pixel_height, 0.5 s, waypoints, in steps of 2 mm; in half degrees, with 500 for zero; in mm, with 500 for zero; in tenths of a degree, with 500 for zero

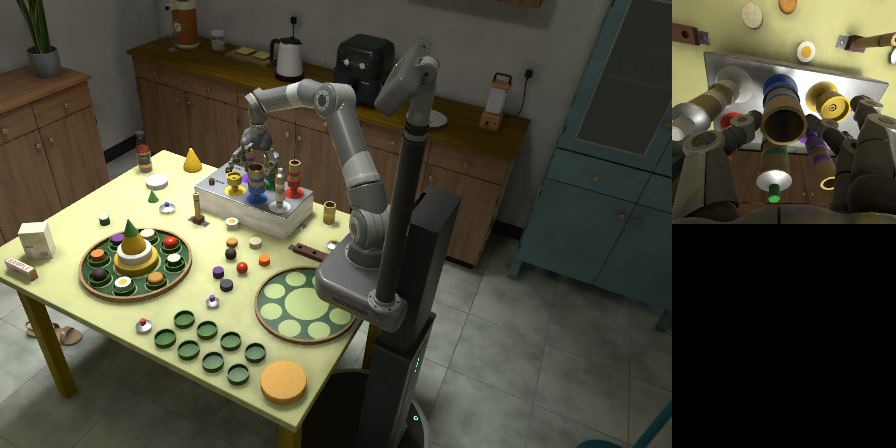R -228 1041 1698, -5 100 3, -94 -6 34, 54, tips 0 -40 176, 30 95 176, 0 37 178, -30 96 176. Base. Camera 2133, 5 60 80, 100 -8 0

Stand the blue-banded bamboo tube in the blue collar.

R256165553500501500509t500495500i500500500m500505500r500500500 B500500500
